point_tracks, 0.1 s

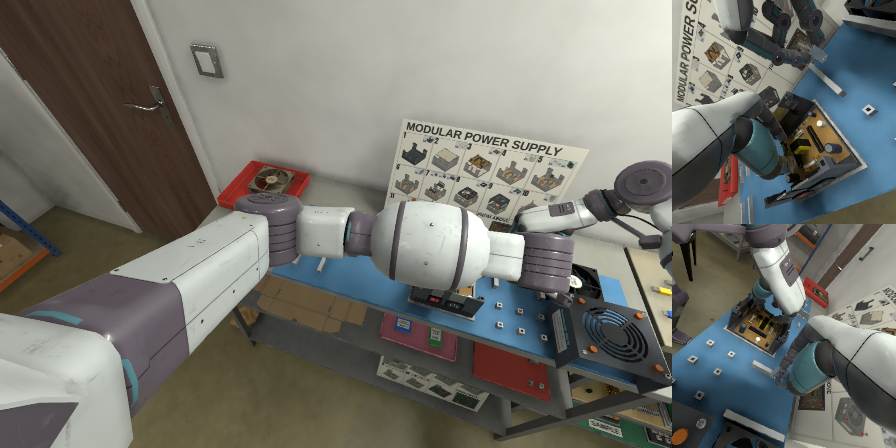R 438 71 692, -1 67 75, -95 -25 21, 0, tips 22 45 153, 24 75 155, 9 56 79. L 267 109 689, -44 53 72, -30 67 -68, 17, tips 21 -32 153, 23 -84 155, 9 -54 86. Base. Head 14 48. Camera 1517, 0 -67 -75
0: (547.1, 218.5, 0.602)
1: (523.9, 253.8, 0.690)
2: (514.8, 251.6, 0.694)
3: (0.022, 0.045, 0.153)
4: (0.024, 0.075, 0.155)
5: (0.009, 0.056, 0.079)
10: (489.4, 244.6, 0.602)
11: (447.4, 275.0, 0.676)
12: (447.9, 262.8, 0.701)
13: (0.021, -0.032, 0.153)
14: (0.023, -0.084, 0.155)
15: (0.009, -0.054, 0.086)
base: (0.000, 0.000, 0.000)
head: (0.250, 0.843)

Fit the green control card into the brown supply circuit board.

0: (547.4, 218.4, 0.602)
1: (524.0, 253.8, 0.689)
2: (514.9, 251.5, 0.693)
3: (0.023, 0.053, 0.151)
4: (0.025, 0.068, 0.153)
10: (490.1, 246.8, 0.603)
11: (447.5, 273.7, 0.683)
12: (448.0, 266.2, 0.698)
13: (0.021, -0.034, 0.153)
14: (0.023, -0.081, 0.155)
